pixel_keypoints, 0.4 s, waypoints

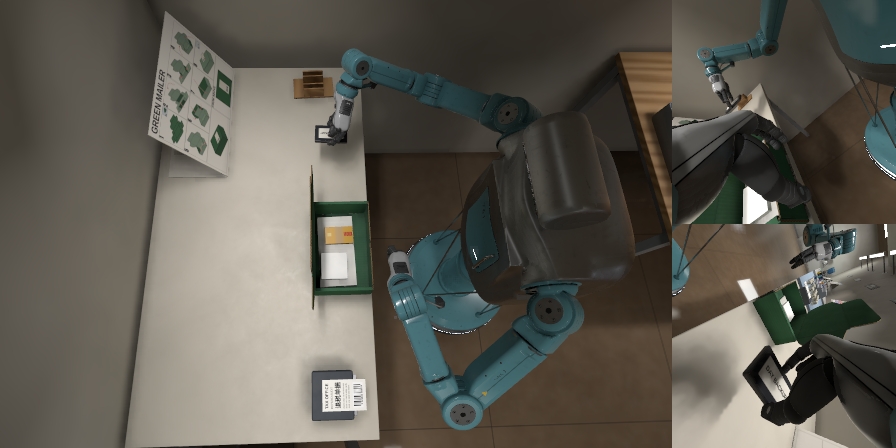R -17 -279 1242, -45 30 84, 0 94 -33, 35, tips 15 12 124, 16 79 125, 6 45 63. L 165 132 1121, -3 30 95, 6 95 -30, 71, tips 15 -3 124, 21 -90 126, 4 -89 125. Base. Camera 1218, 3 -32 -95

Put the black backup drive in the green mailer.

R511333502492355500493371504t500523496i502478496m500500500 L565555501559593501555545501t500500500i500500500m500500500 B493507500
